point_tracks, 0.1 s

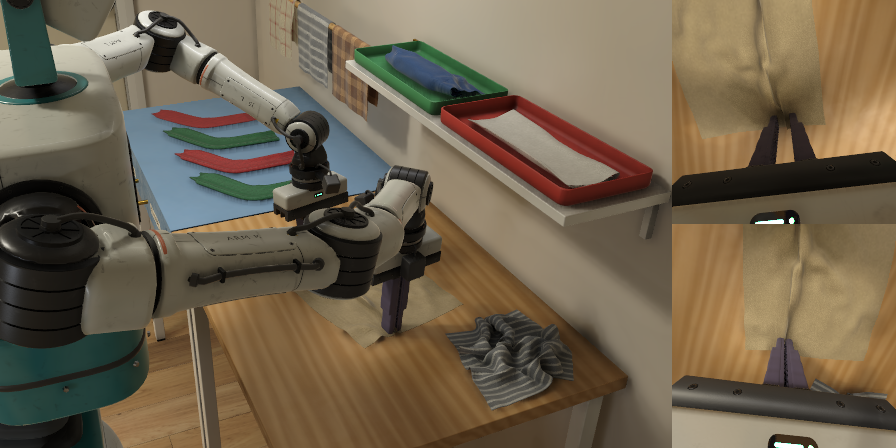R 91 162 1242, -5 83 56, 84 -27 47, 2. L -38 77 1391, 4 89 44, -81 29 -51, 20. Base. Camera 1554, 0 -87 -50
0: (397.4, 263.8, 1.175)
1: (385.1, 324.2, 1.237)
2: (396.1, 319.8, 1.247)
10: (310.7, 205.7, 1.337)
11: (305.2, 268.3, 1.381)
12: (322.9, 261.5, 1.401)
base: (0.000, 0.000, 0.000)

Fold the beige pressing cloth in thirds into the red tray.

0: (397.1, 266.2, 1.176)
1: (384.0, 326.7, 1.238)
2: (396.1, 321.8, 1.249)
10: (309.2, 208.2, 1.338)
11: (304.1, 270.4, 1.382)
12: (320.8, 264.0, 1.401)
